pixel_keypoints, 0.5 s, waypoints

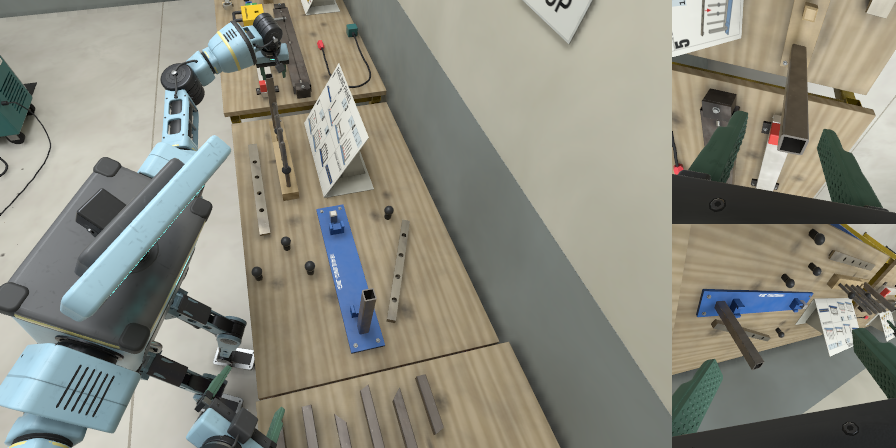R -147 298 655, 12 -25 96, -77 -64 -7, 110. L -222 -535 1347, -7 28 96, -98 18 -12, 60. Base. Camera 1088, 0 -57 -82

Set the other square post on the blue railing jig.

R386840499444787499386719500 L427232529420269527441264527 B500500500
